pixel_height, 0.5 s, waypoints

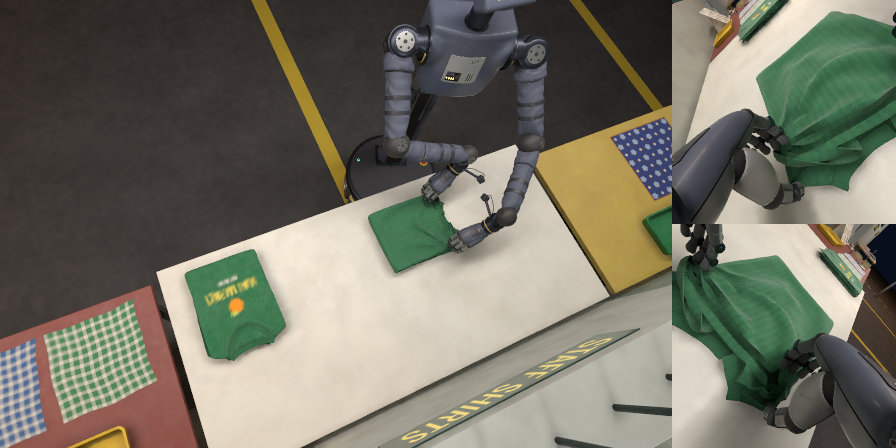R 580 1535 725, -3 100 -3, -75 -4 -66, 52, tips 15 13 125, 21 80 125, 4 81 126, -12 81 122, -28 83 109. L 660 1536 531, -5 100 -2, 92 6 40, 52, tips 15 -13 125, 21 -81 125, 4 -80 125, -12 -81 121, -28 -82 109. Base. Camera 1584, 10 93 35, 99 -11 0

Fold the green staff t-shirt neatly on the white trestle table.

R437191078499500501500t500500500m500500500r500500500l500500500 L461236078499507502501t500500500i501500500m500500500r500500500l500500500 B500500500
